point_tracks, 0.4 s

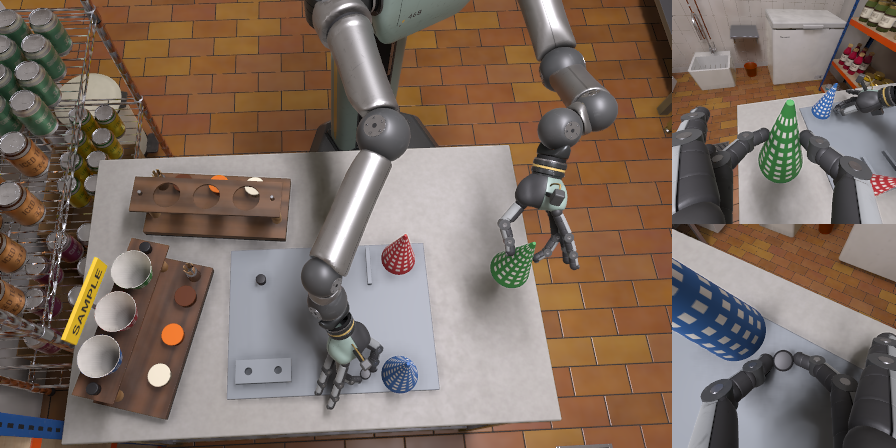R 60 319 1199, 33 74 58, -81 54 -23, 21, tips 0 -21 145, 23 99 132, 0 18 147, -23 103 129. L 359 51 1057, -21 96 18, -97 -23 8, 32, tips 0 26 145, 23 -87 141, 0 -24 147, -23 -86 140. Base. Camera 1255, 1 -39 -92
0: (345.2, 336.4, 1.129)
1: (370.7, 365.5, 1.203)
2: (355.4, 376.9, 1.194)
3: (0.000, -0.021, 0.145)
4: (0.023, 0.099, 0.132)
5: (0.000, 0.018, 0.147)
6: (-0.023, 0.103, 0.129)
10: (541.6, 188.5, 1.035)
11: (510.4, 246.8, 1.059)
12: (537.7, 253.2, 1.055)
13: (0.000, 0.026, 0.145)
14: (0.023, -0.087, 0.141)
15: (0.000, -0.024, 0.147)
16: (-0.023, -0.086, 0.140)
base: (0.000, 0.000, 0.000)

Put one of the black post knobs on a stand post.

0: (345.3, 336.3, 1.129)
1: (367.5, 367.9, 1.201)
2: (358.7, 374.5, 1.196)
3: (0.000, -0.012, 0.141)
4: (0.023, 0.098, 0.133)
5: (0.000, 0.002, 0.140)
6: (-0.023, 0.098, 0.133)
10: (541.6, 188.5, 1.035)
11: (514.2, 247.7, 1.058)
12: (533.7, 252.3, 1.055)
13: (0.000, 0.021, 0.144)
15: (0.000, -0.016, 0.145)
16: (-0.023, -0.087, 0.140)
base: (0.000, 0.000, 0.001)
